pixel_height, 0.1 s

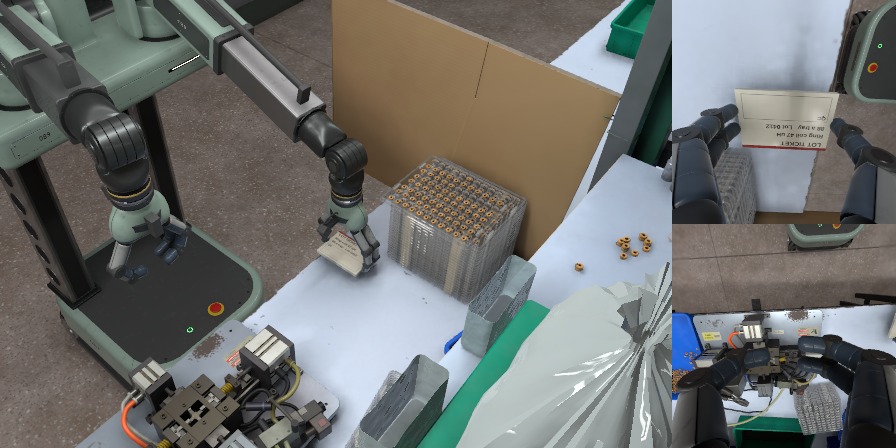R -287 763 670, 0 100 0, 66 0 76, 26, tips 0 -22 129, 12 21 131, -12 21 130. L 16 999 921, 1 100 0, -75 1 66, 101, tips 0 61 145, 12 -57 146, -12 -57 147. Camera 1034, -1 71 71, 100 1 0

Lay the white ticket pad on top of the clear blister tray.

R154266272500500500501t500501500i500500500m500500500 L339242062500500500485t500494501i500505501m500505501
